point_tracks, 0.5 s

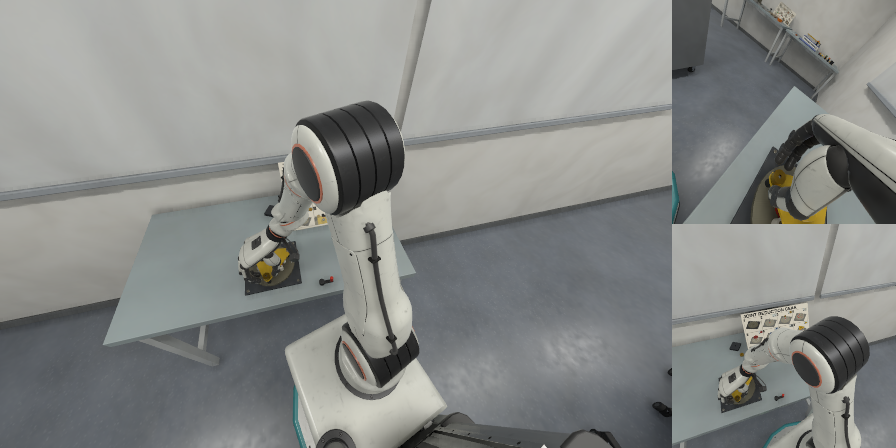R -249 179 793, 1 64 77, -96 22 -17, 36, tips 21 38 177, 34 94 178, 9 95 178, -14 57 91, -31 57 80. Camera 804, 0 -64 -77
0: (255.1, 255.6, 0.701)
1: (272.5, 271.6, 0.798)
2: (256.5, 275.6, 0.788)
3: (0.021, 0.038, 0.177)
4: (0.034, 0.094, 0.178)
5: (0.009, 0.095, 0.178)
6: (-0.014, 0.057, 0.091)
7: (-0.031, 0.057, 0.080)

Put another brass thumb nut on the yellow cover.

0: (276.5, 234.6, 0.705)
1: (290.2, 251.7, 0.806)
2: (275.5, 258.5, 0.787)
4: (0.033, 0.095, 0.178)
5: (0.009, 0.096, 0.177)
6: (-0.014, 0.057, 0.093)
7: (-0.030, 0.056, 0.084)
